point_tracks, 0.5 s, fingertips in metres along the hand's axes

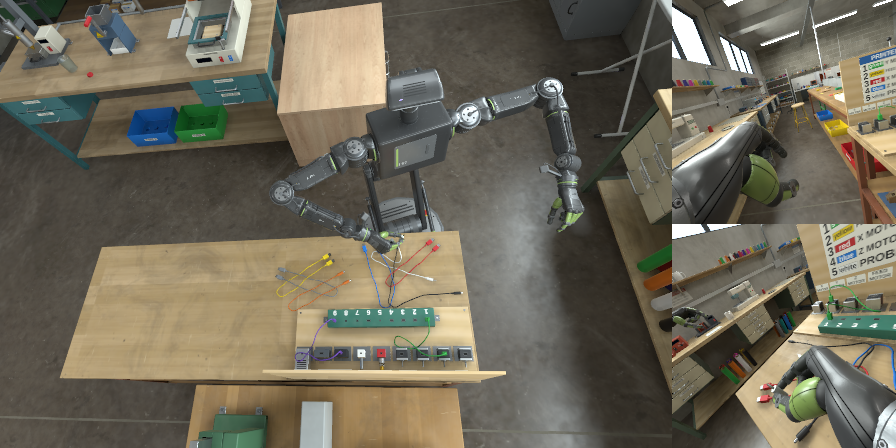R 261 58 1469, 86 -18 48, 41 80 -44, 0, tips 16 37 124, 16 57 126, 7 45 63, -10 43 56, -22 42 51. L 784 3 1289, -20 83 51, -15 -54 82, 20, tips 14 -22 125, 15 -72 125, 6 -43 74, -10 -40 66, -22 -39 60. Base. Camera 1492, -15 -43 -89
0: (375.2, 243.1, 1.411)
1: (397.7, 235.2, 1.473)
2: (400.1, 239.2, 1.465)
3 thumb: (0.016, 0.037, 0.124)
4 index: (0.016, 0.057, 0.126)
5 middle: (0.007, 0.045, 0.063)
6 ring: (-0.010, 0.043, 0.056)
7 little: (-0.022, 0.042, 0.051)
10: (572.2, 194.7, 1.228)
11: (550.3, 220.9, 1.306)
12: (557.7, 227.1, 1.272)
13 thumb: (0.014, -0.022, 0.125)
14 index: (0.015, -0.072, 0.125)
15 middle: (0.006, -0.043, 0.074)
16 ring: (-0.010, -0.040, 0.066)
17 little: (-0.022, -0.039, 0.060)
base: (0.000, 0.000, 0.000)

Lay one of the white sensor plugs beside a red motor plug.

0: (375.3, 243.1, 1.411)
1: (397.7, 235.2, 1.473)
2: (400.1, 239.2, 1.465)
3 thumb: (0.018, 0.049, 0.120)
4 index: (0.018, 0.044, 0.120)
5 middle: (0.007, 0.044, 0.063)
6 ring: (-0.010, 0.044, 0.055)
10: (560.8, 203.2, 1.235)
11: (534.6, 225.5, 1.318)
12: (540.8, 232.7, 1.287)
13 thumb: (0.015, -0.021, 0.125)
15 middle: (0.006, -0.044, 0.074)
17 little: (-0.022, -0.039, 0.059)
base: (0.000, 0.000, 0.001)
